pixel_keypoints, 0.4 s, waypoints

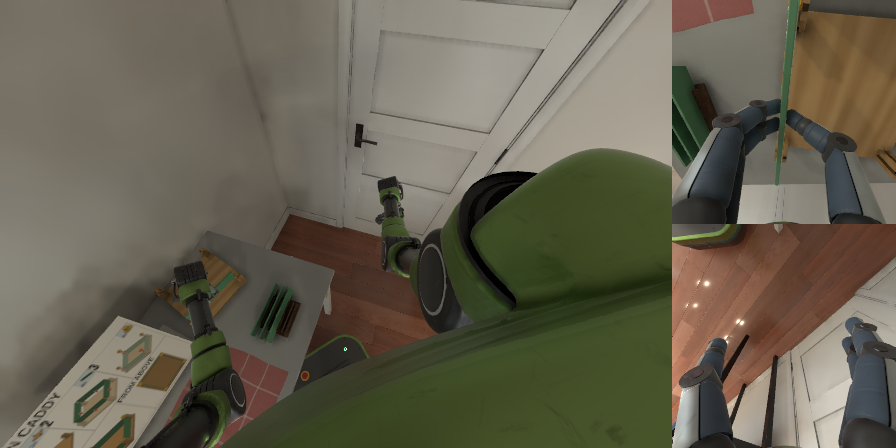R 243 27 1039, 0 54 84, -50 -73 47, 126, tips 0 -75 146, 12 74 147, -12 74 147. L -484 268 864, 4 64 77, -85 -39 37, 0, tips 0 8 144, 12 -9 146, -12 -8 146. Base. Camera 1799, 0 -54 -84

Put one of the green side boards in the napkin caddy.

R557485501561525501542490501 L361581515373600513378606509t500480489i500519491m500518491 B500501500
